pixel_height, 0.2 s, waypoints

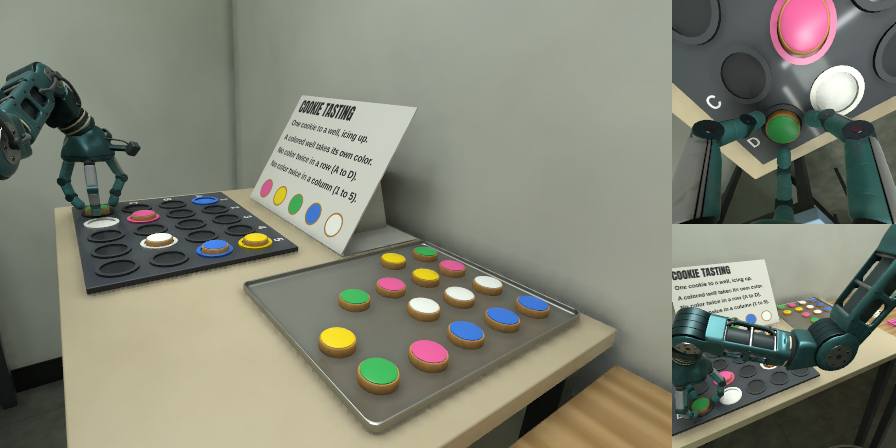R -489 262 798, 0 100 0, -51 0 -86, 52, tips 0 -34 152, 31 18 152, -29 17 152. Base. Camera 296, 2 33 94, 100 -5 0

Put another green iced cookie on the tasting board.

R096197048500501500500t500499500i500500500m500500500 B500500500
